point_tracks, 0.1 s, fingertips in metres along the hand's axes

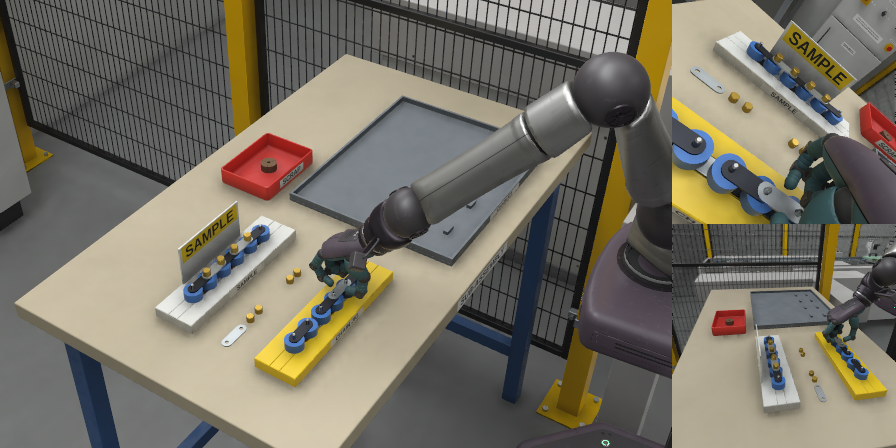R 7 112 1585, 0 78 63, -84 -34 42, 13, tips 18 27 107, 17 66 108, 6 44 66, -10 41 58, -22 40 53. Camera 1125, 0 -78 -63
0: (339.3, 235.0, 1.510)
1: (347.4, 293.0, 1.578)
2: (331.1, 285.8, 1.592)
3 thumb: (0.018, 0.027, 0.107)
4 index: (0.017, 0.066, 0.108)
5 middle: (0.006, 0.044, 0.066)
6 ring: (-0.010, 0.041, 0.058)
7 little: (-0.022, 0.040, 0.053)

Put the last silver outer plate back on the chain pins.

0: (339.5, 234.1, 1.508)
1: (347.5, 292.1, 1.577)
2: (331.5, 285.0, 1.591)
5 middle: (0.006, 0.043, 0.072)
6 ring: (-0.010, 0.040, 0.064)
7 little: (-0.022, 0.040, 0.056)
